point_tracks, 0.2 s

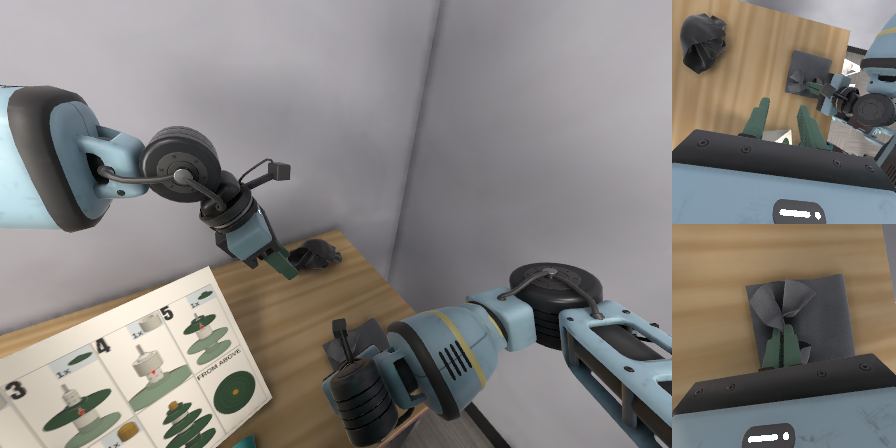R 35 304 484, 0 37 93, 84 -50 20, 2. L -87 66 386, 39 64 66, 44 50 -74, 40. Base. Head -6 34. Camera 1354, 0 -82 -57
0: (356.0, 378.6, 0.373)
1: (347.1, 366.8, 0.482)
2: (355.6, 360.3, 0.487)
10: (237.6, 215.1, 0.307)
11: (289.7, 272.9, 0.364)
12: (280.2, 251.0, 0.408)
base: (0.000, 0.000, 0.000)
head: (-0.099, 0.601)

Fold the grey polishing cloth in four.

0: (348.4, 384.0, 0.372)
1: (346.2, 367.8, 0.483)
2: (353.6, 361.7, 0.486)
10: (237.5, 215.1, 0.307)
11: (289.7, 272.8, 0.364)
12: (280.2, 250.9, 0.408)
base: (0.000, 0.000, -0.001)
